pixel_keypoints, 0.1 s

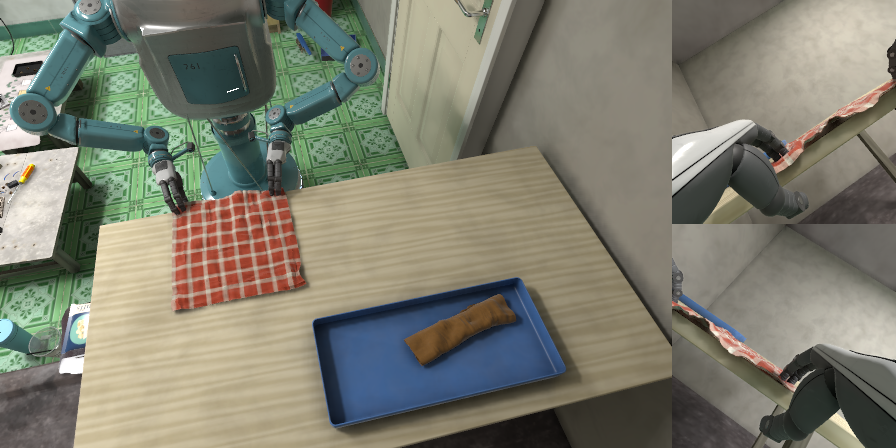R -417 -47 1099, 37 90 23, 15 19 -97, 54, tips 15 13 124, 21 80 125, 4 84 125. L -173 -95 1123, -4 98 19, -14 -19 97, 54, tips 15 -12 124, 21 -80 125, 4 -83 126. Base. Camera 877, -2 -54 -84

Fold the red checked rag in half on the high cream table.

R326418483350477481344482487t500504500i500495500m500501500 L439389485439452482439456489t500496500i500505500m500500500 B500500500
